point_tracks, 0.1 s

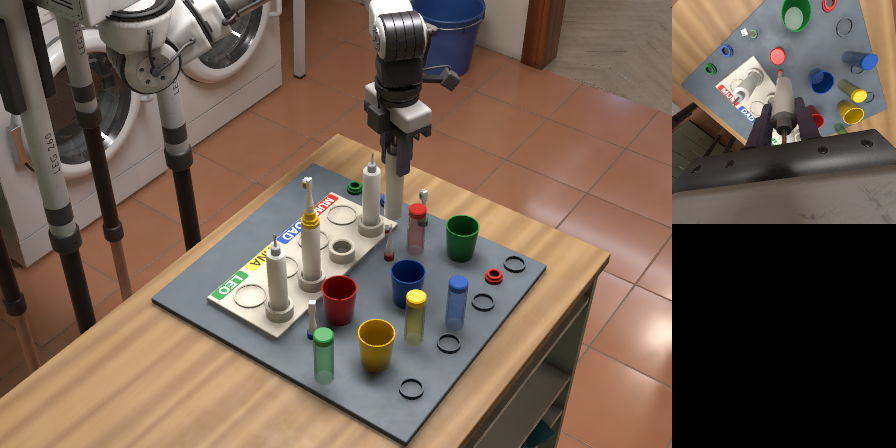R 93 -98 1510, 1 75 66, 54 55 -64, 29. Base. Camera 1151, -1 -75 -66
0: (396.8, 96.1, 1.431)
1: (385.5, 152.4, 1.526)
2: (403.9, 168.4, 1.494)
base: (0.000, 0.000, 0.000)

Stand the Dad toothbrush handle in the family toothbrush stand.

0: (362.8, 106.8, 1.447)
1: (354.2, 162.9, 1.540)
2: (369.6, 177.0, 1.512)
